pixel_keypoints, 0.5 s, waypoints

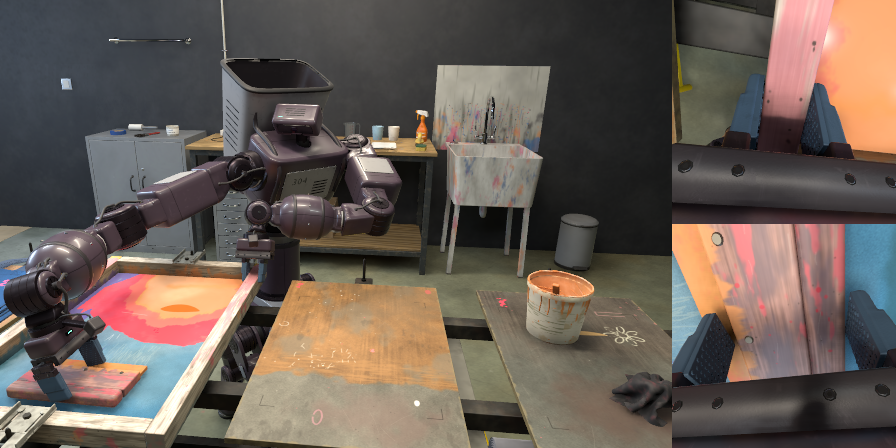R -476 279 880, 29 92 27, -11 32 -94, 94. L -221 144 1284, -5 99 -10, -100 -4 9, 32. Camera 1434, 1 -95 -32

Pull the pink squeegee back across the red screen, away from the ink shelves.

R213642500259702492226751510 L420512500410578499425579500
